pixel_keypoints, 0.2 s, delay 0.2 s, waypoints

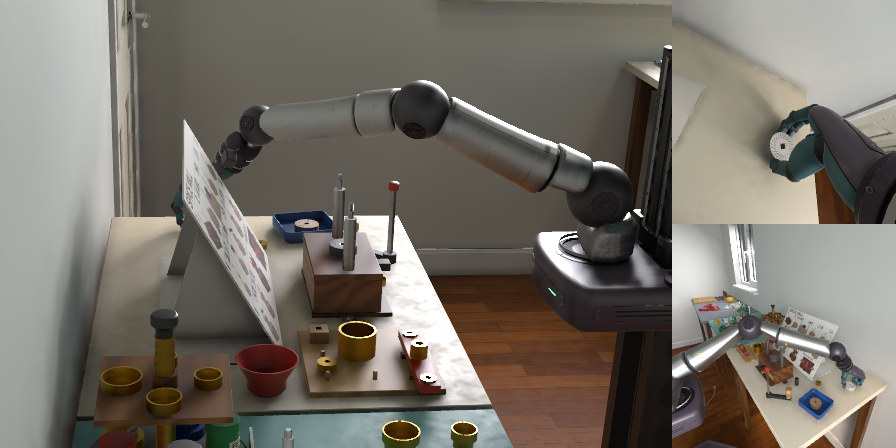R -267 1 2186, -4 93 35, -98 -10 18, 41, tips 15 19 124, 24 74 125, 6 75 125, -10 40 59, -21 40 53. Base. Camera 801, 4 -93 -35

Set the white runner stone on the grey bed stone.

R363409499375498500352495499t500507499i499497499m500496499r500501499l500501499 B500500500
